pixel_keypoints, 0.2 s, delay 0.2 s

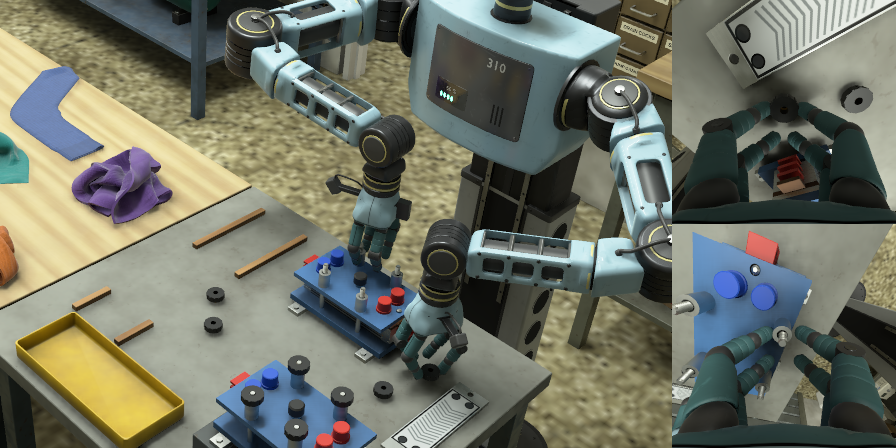R 59 51 1717, -9 81 58, 39 -51 77, 21, tips 18 -19 131, 19 19 131, -19 19 131, -19 -19 131. L 140 214 1612, -8 81 59, -94 14 -32, 24, tips 18 20 131, 19 -20 131, -19 -11 129, -19 12 129. Base. Camera 1125, 9 -81 -58

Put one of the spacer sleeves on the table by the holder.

R542457500532550505537541496t500505499i500493499m500493499r500507499 L599625506578713507596710504t500499500i500499500m500501500r500499500 B500500500
